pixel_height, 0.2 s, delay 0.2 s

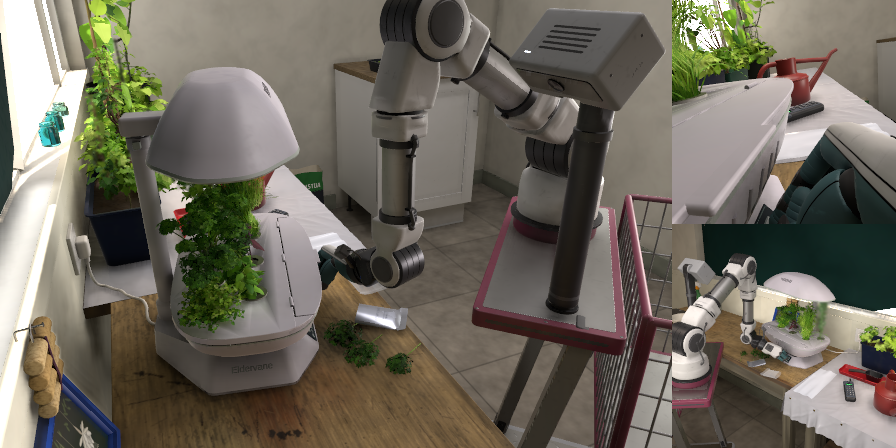R -78 548 909, -72 69 6, -10 -19 98, 0, tips 21 45 80, 17 48 124, 6 43 74, -10 40 66. Camera 588, -1 42 91, 100 3 0

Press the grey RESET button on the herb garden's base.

R307280049500500500500t501500500i499503501m500500501r500500500
